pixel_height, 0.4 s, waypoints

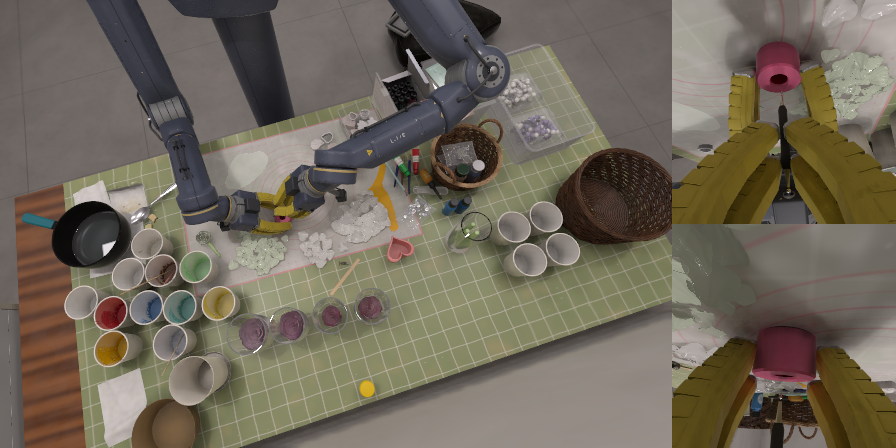R -165 907 292, 70 71 10, -14 1 99, 39. L -160 830 291, -60 80 -9, 14 0 -99, 3. Camera 931, -3 96 29, 100 3 0

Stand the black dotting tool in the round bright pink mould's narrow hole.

R284216024500501500497 L282209082500501502497
